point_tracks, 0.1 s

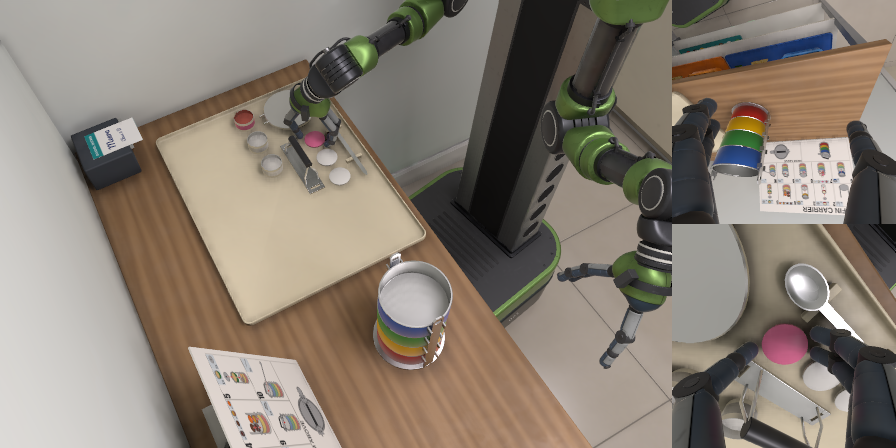R -51 -205 1452, 5 53 84, 97 18 -17, 52, tips 0 -35 145, 12 34 147, -12 34 146. L 403 146 994, -38 56 74, 19 83 -53, 126, tips 0 75 145, 12 -74 147, -12 -74 147. Base. Camera 1139, -4 -53 -85
0: (308.6, 98.9, 1.350)
1: (298.1, 132.7, 1.458)
2: (328.0, 137.5, 1.446)
3: (0.000, -0.035, 0.145)
4: (0.012, 0.034, 0.147)
5: (-0.012, 0.034, 0.146)
10: (643.4, 277.2, 0.906)
11: (606.9, 357.6, 0.956)
12: (569.6, 274.6, 1.033)
13: (0.000, 0.075, 0.145)
14: (0.012, -0.074, 0.147)
15: (-0.012, -0.074, 0.147)
base: (0.000, 0.000, 0.000)

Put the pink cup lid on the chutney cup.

0: (308.5, 99.8, 1.353)
1: (300.1, 133.8, 1.459)
2: (326.4, 137.9, 1.448)
3: (0.000, -0.030, 0.145)
4: (0.012, 0.029, 0.147)
5: (-0.012, 0.029, 0.146)
10: (642.9, 277.3, 0.906)
11: (606.5, 357.7, 0.956)
12: (569.2, 274.8, 1.033)
